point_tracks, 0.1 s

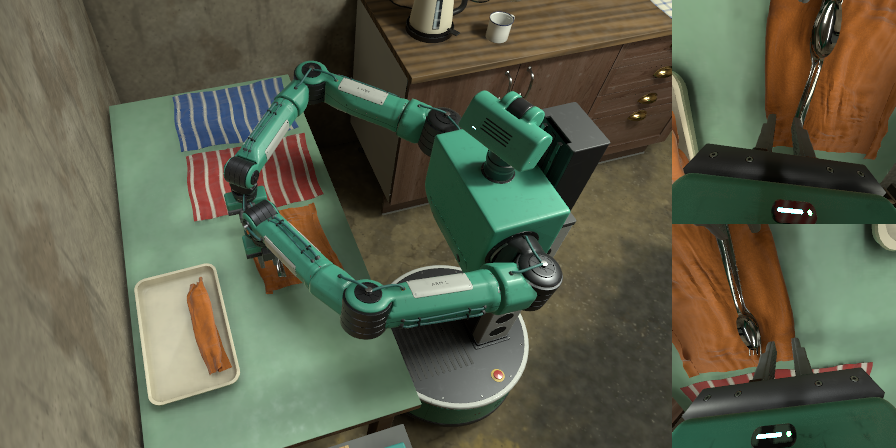R -248 -5 1607, -2 62 79, -96 22 -19, 23. L -186 104 1532, -2 57 82, 96 -22 17, 24. Base. Camera 2139, 2 -60 -80
0: (244.3, 193.9, 1.512)
1: (256.3, 219.7, 1.611)
2: (241.6, 222.9, 1.603)
10: (263.6, 236.7, 1.434)
11: (275.2, 258.8, 1.536)
12: (259.7, 262.6, 1.528)
base: (0.000, 0.000, 0.000)

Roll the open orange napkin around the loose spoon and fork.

0: (245.3, 196.8, 1.513)
1: (257.3, 222.3, 1.612)
2: (242.6, 225.6, 1.604)
10: (260.3, 238.2, 1.431)
11: (272.0, 260.0, 1.534)
12: (256.4, 263.8, 1.526)
